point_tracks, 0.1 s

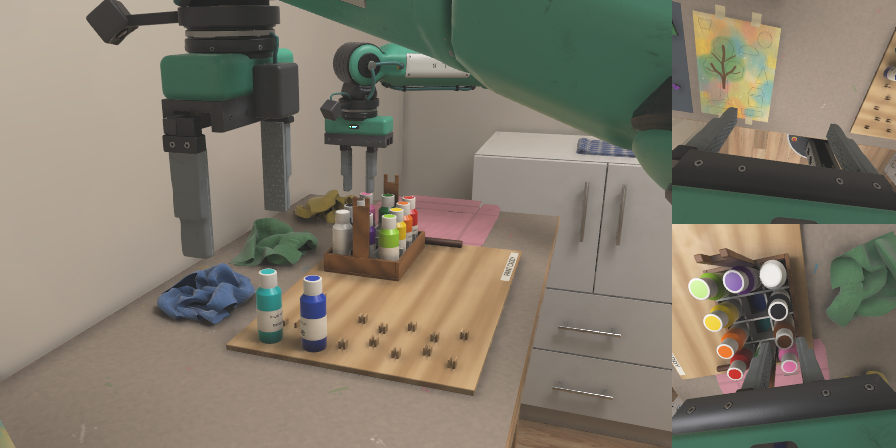R 40 -69 1168, 1 95 30, -93 -10 35, 31. L -72 -6 502, 1 95 30, 37 -28 89, 110. Base. Camera 1242, -1 -95 -30
0: (357.9, 115.8, 1.132)
1: (371.3, 184.9, 1.159)
2: (344.4, 182.6, 1.177)
10: (230.8, 51.9, 0.466)
11: (278.3, 193.8, 0.559)
12: (192.6, 240.8, 0.444)
base: (0.000, 0.000, 0.000)

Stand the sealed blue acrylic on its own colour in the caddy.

0: (355.9, 103.4, 1.104)
1: (369.7, 174.5, 1.131)
2: (342.1, 172.3, 1.149)
10: (231.4, 51.6, 0.466)
11: (278.7, 193.6, 0.559)
12: (193.0, 240.5, 0.444)
